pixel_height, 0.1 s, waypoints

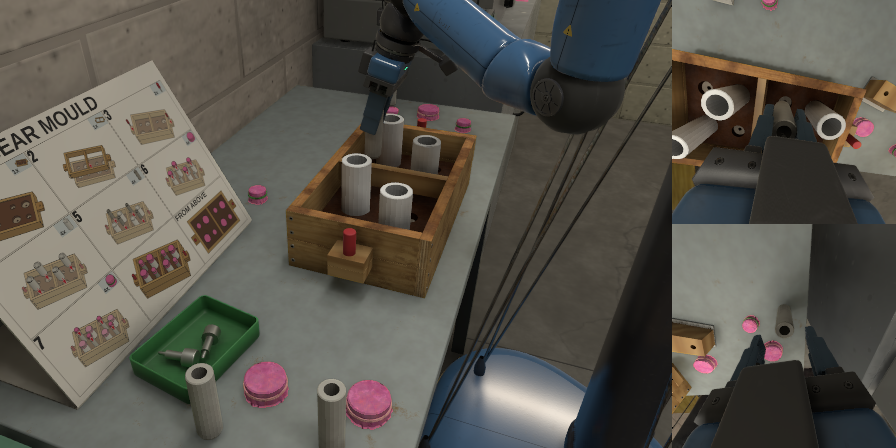R 144 431 1387, 0 100 0, 23 0 97, 59. L 64 391 906, -23 97 8, 35 1 94, 30. Base. Camera 555, 0 55 83, 100 0 0

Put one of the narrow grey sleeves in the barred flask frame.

R393057125500500500500 L373137130501501500498 B500501500
